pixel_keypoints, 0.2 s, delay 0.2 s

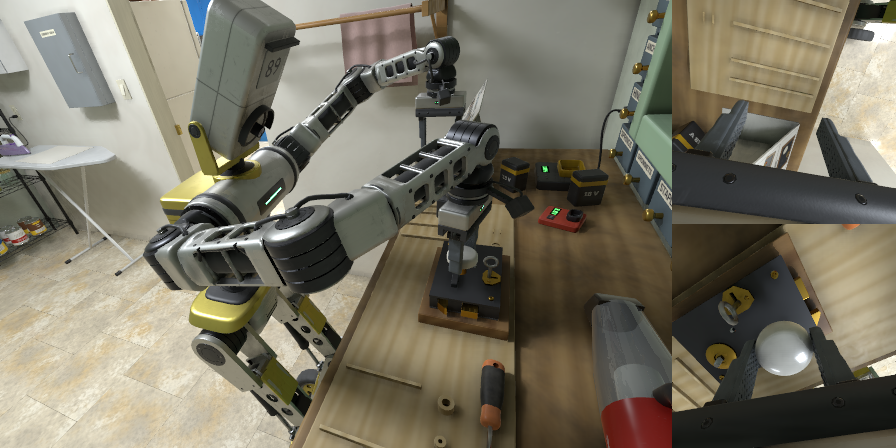R 225 58 612, 13 84 52, -63 48 -62, 51. L 264 -206 879, 14 84 52, -91 -10 40, 70. Base. Camera 539, -14 -84 -52

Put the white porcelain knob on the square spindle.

R631426610622497602635522597 L603305500584378500620378500 B500500500
